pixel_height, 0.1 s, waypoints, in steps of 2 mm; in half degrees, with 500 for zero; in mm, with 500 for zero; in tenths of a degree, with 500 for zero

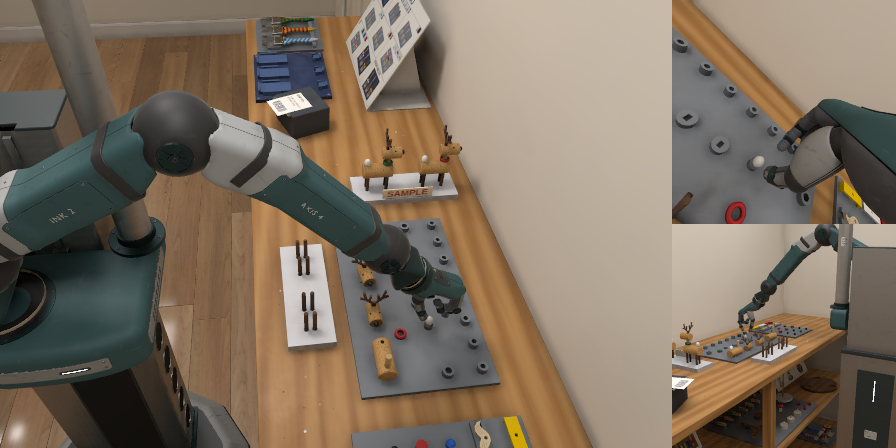R 198 822 596, 0 100 0, 99 0 15, 14, tips 15 27 124, 16 67 125, 7 43 74. Base. Camera 1707, 1 71 71, 100 -2 0

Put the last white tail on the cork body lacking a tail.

R430315432500500500501t500499500i500500501m500500500 B500500500
